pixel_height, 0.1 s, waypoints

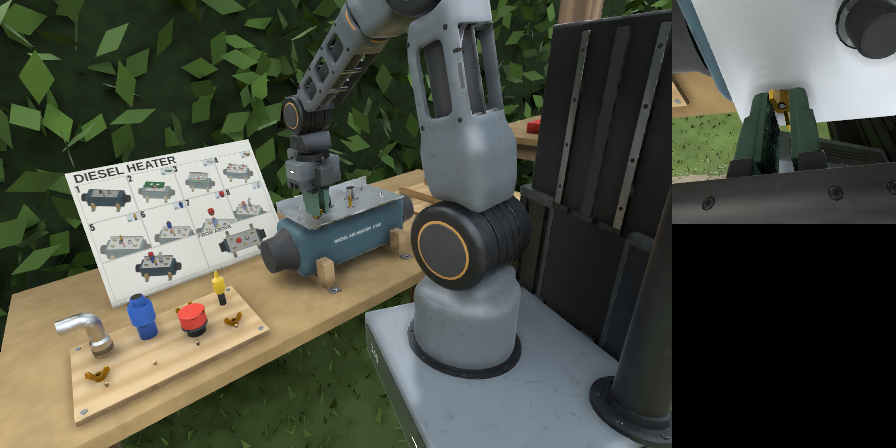R -61 272 720, 0 100 0, 78 0 62, 12. Base. Camera 429, -3 40 92, 100 8 0

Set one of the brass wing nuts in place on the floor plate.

R315203163490506492497
